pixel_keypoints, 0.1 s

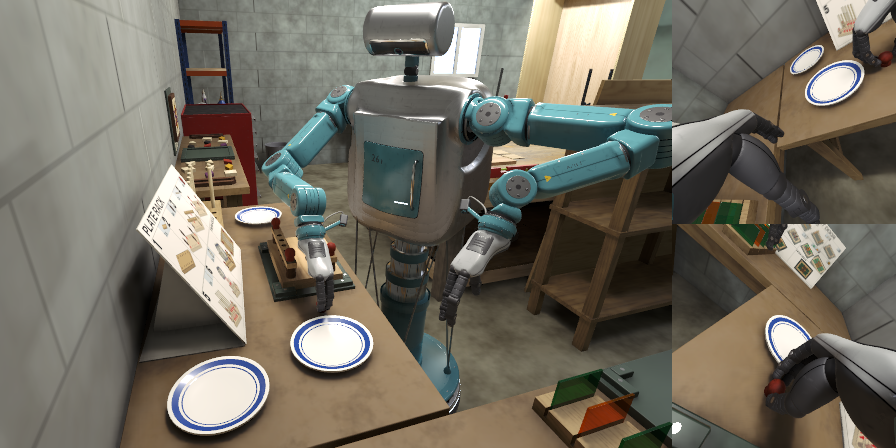R -31 169 851, -1 92 39, 20 39 -90, 20, tips 15 28 125, 24 62 126, 6 63 125. L 234 145 715, -1 92 39, 69 -28 67, 96, tips 15 12 123, 21 -106 124, 4 -106 125. Base. Camera 516, 1 -92 -39

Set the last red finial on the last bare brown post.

R485540500485608492486617509t501512497i499498498m500496498 L634528500
